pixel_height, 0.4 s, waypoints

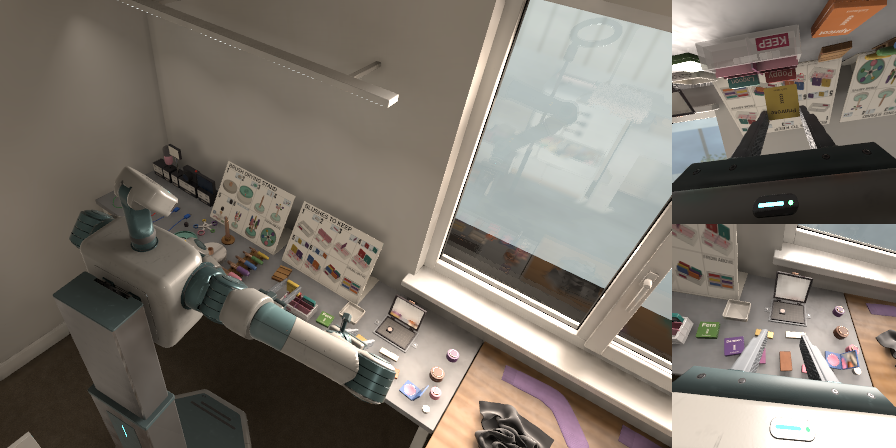R 224 1374 976, 51 64 57, 78 -7 -62, 60. L -49 1435 1250, 54 18 82, -83 0 55, 57. Base. Camera 1560, 6 65 75, 100 -9 0

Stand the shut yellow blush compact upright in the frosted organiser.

R362337186 L290286117500500499490 B500500500
